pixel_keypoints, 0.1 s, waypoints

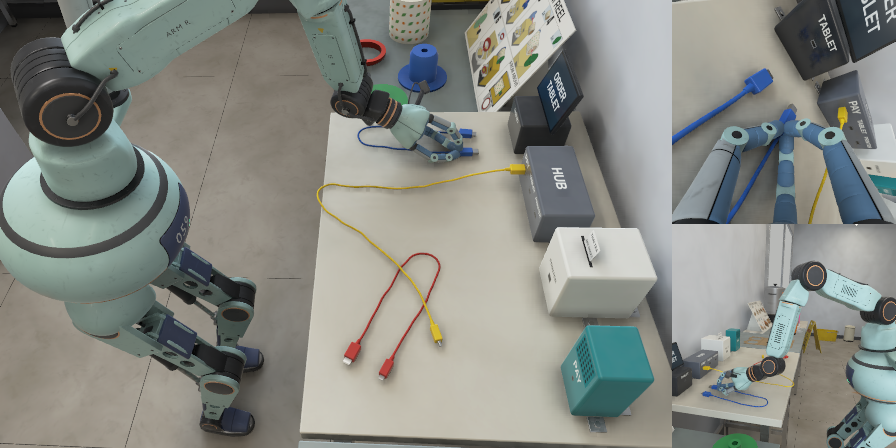R 253 -160 1142, 88 40 25, 6 43 -90, 2, tips 0 -8 146, 7 4 145, -7 8 146. Base. Camera 812, -5 -63 -78

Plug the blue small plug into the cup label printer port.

R569349498616385495618388500t500502499i497497498m505493497 B500500500
